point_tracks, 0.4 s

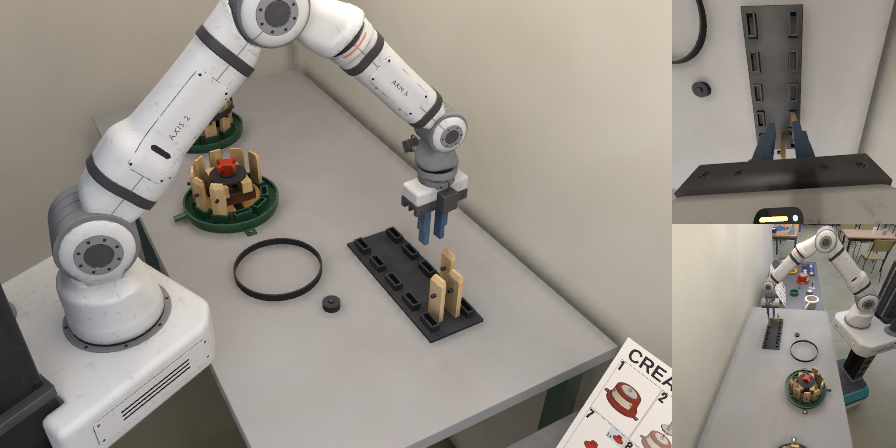R 175 18 1244, 2 80 60, 86 -32 40, 23. Base. Camera 896, -2 -80 -60
0: (434.9, 178.2, 1.172)
1: (420.9, 236.9, 1.235)
2: (439.9, 229.1, 1.253)
base: (0.000, 0.000, 0.000)

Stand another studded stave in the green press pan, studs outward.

0: (454.6, 183.1, 1.159)
1: (439.3, 242.0, 1.223)
2: (459.1, 234.8, 1.238)
